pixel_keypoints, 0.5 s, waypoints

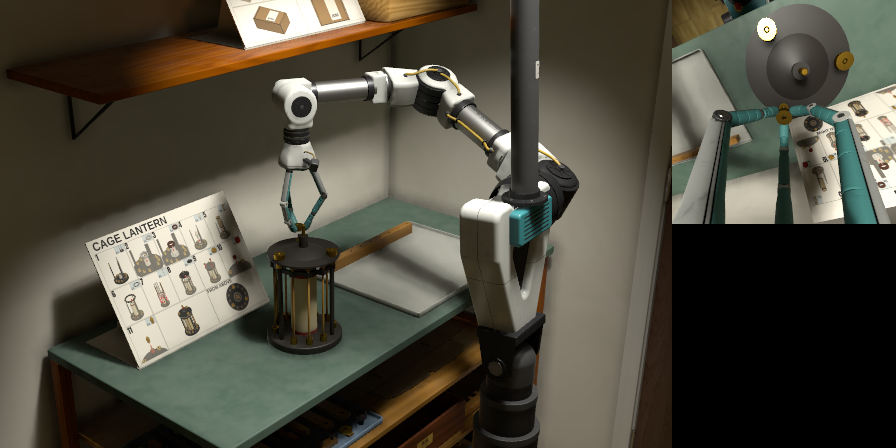R -87 3 2209, 0 92 38, -100 0 1, 19, tips 0 -15 199, 14 8 199, -14 9 200. Base. Camera 1108, 0 -92 -38

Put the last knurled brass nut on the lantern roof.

R462428499468500500457501499t500507498i490495496m513494495 B500500500
